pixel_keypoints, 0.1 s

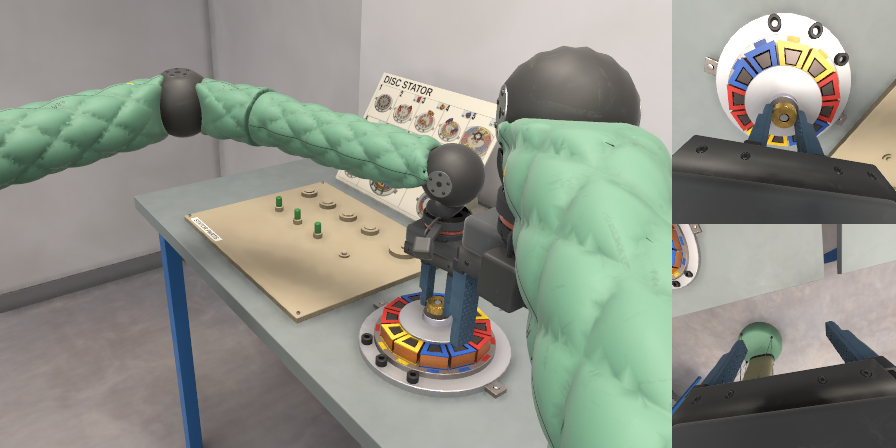R 146 116 481, -2 90 44, 57 37 -73, 110. L 156 120 913, -2 90 44, -71 -32 62, 31. Camera 1437, 2 -90 -44

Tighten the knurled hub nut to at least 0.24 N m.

R703517500621654500749787500 L609511500598610491604620507
